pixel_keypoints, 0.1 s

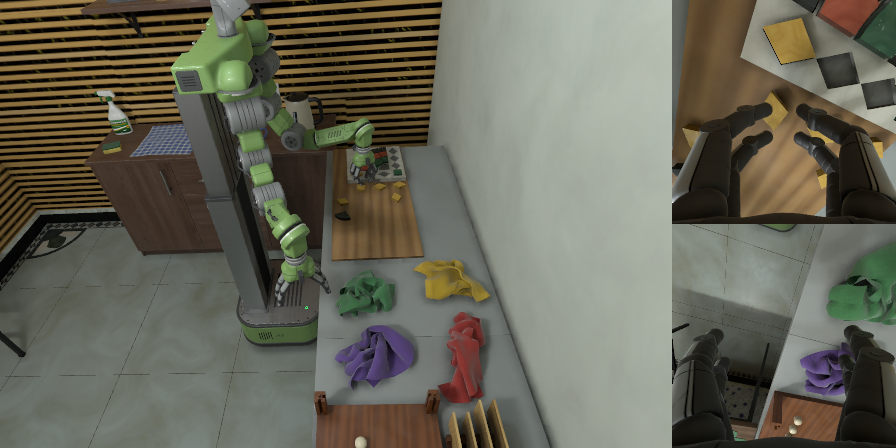R -100 205 1193, 7 74 67, 96 -24 17, 126, tips 18 -74 147, 18 74 147, -18 74 147, -18 -74 147. L 126 -201 1784, 7 73 68, 91 -33 26, 25, tips 18 20 147, 18 -21 146, -18 -21 147, -18 20 146. Base. Camera 1129, -6 -73 -68

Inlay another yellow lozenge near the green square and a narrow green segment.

R461560500i500500500m500500500r500500500 L523403502527435501520438502t500500500i500500500m500501500r500500500 B500500500
